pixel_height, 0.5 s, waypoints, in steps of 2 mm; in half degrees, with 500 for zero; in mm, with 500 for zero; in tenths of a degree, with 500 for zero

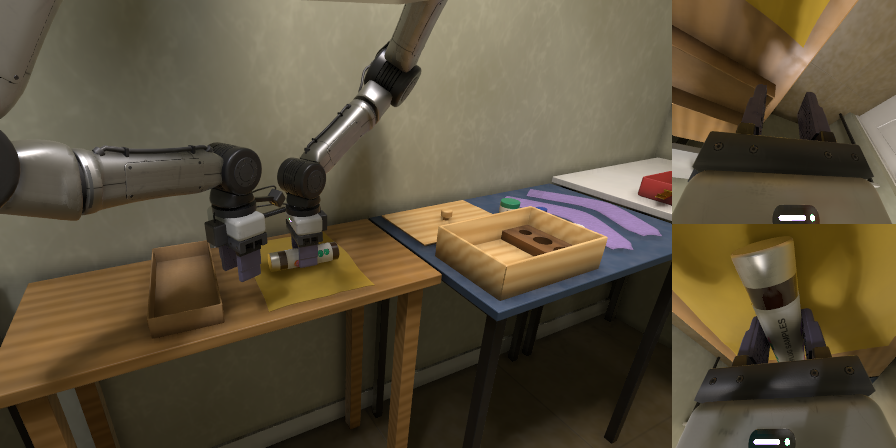R -68 412 760, 0 100 0, -36 0 93, 40. L -164 346 599, 0 100 0, 71 0 -70, 41. Base. Camera 1203, 0 41 91, 100 0 0

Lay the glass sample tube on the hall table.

R304259390500495500498 L240265429 B500500500
